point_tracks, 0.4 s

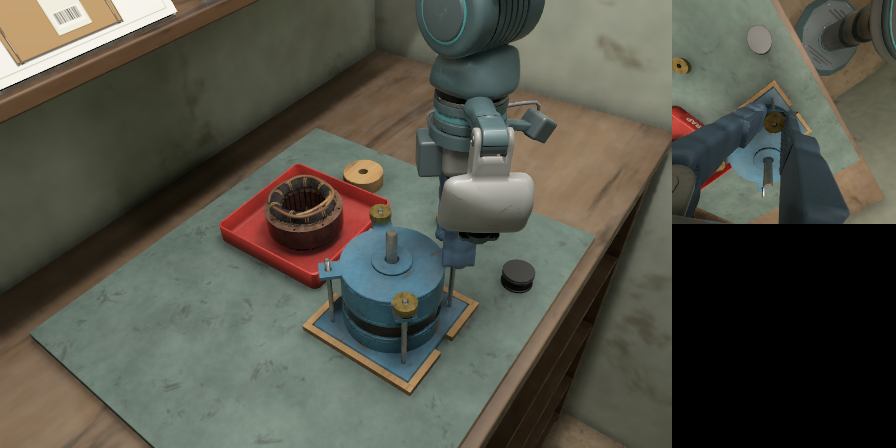R 126 29 593, 5 82 57, -2 57 -82, 23. Camera 545, -6 -74 -66
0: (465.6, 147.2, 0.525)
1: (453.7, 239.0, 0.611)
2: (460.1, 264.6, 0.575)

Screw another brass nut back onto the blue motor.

0: (470.2, 147.4, 0.524)
1: (453.6, 244.6, 0.602)
2: (439.3, 250.9, 0.592)
